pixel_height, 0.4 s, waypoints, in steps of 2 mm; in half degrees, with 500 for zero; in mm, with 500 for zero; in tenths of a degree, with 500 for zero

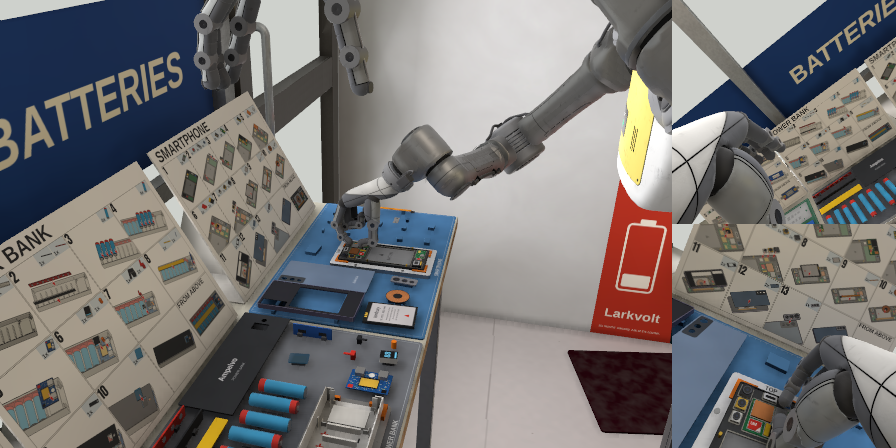R 33 582 1124, -10 98 -14, -92 -4 40, 2, tips 18 38 122, 19 64 124, 7 47 70, -11 46 61. L -37 118 542, 0 100 0, 96 0 -27, 104, tips 9 10 133, 25 -112 135, 6 -113 135, -11 -113 131. Base. Camera 1464, 0 43 90, 100 1 0

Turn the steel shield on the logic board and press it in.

R355243442500500500502t500499500i500502500m499499509r500498509 L292073673500500500500 B500500500
